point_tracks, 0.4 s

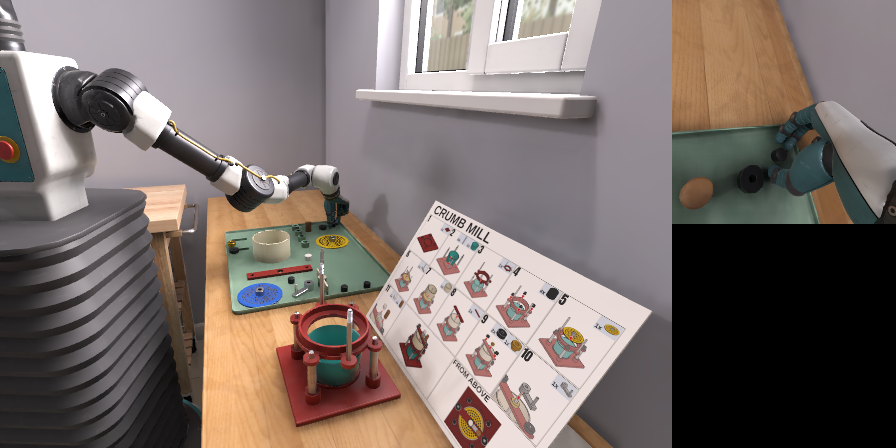R -12 -5 1320, -2 93 36, 35 -33 88, 28, tips 15 26 124, 24 69 125, 6 69 125, -10 40 66, -22 39 59. Base. Camera 490, 1 -93 -36
0: (332.3, 190.3, 1.277)
1: (329.4, 223.9, 1.299)
2: (334.1, 219.7, 1.340)
3: (0.015, 0.026, 0.124)
4: (0.024, 0.069, 0.125)
5: (0.006, 0.069, 0.125)
6: (-0.010, 0.040, 0.066)
7: (-0.022, 0.039, 0.059)
base: (0.000, 0.000, 0.000)

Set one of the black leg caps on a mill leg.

0: (332.2, 190.6, 1.277)
1: (330.2, 223.8, 1.304)
2: (333.9, 220.3, 1.338)
3: (0.015, 0.031, 0.124)
4: (0.024, 0.063, 0.125)
5: (0.006, 0.064, 0.125)
7: (-0.021, 0.039, 0.059)
